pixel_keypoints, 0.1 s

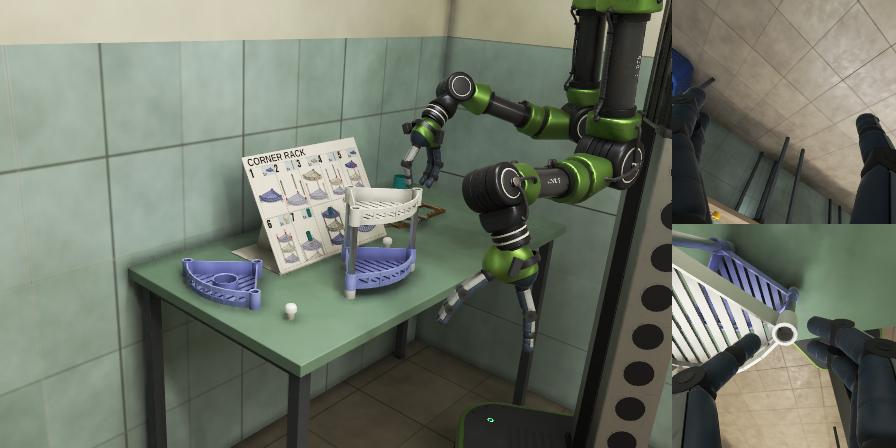R 201 -106 1577, -15 94 30, 75 -9 65, 40, tips 0 -29 145, 12 28 146, -12 28 147. L 249 174 1071, -32 94 14, 95 32 -2, 126, tips 0 75 145, 12 -74 147, -12 -74 147. Base. Camera 660, 5 -94 -34

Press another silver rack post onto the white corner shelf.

R590345520573416521588415518t500500500i500500500m500501500 L673555500689676500606633500 B500500500
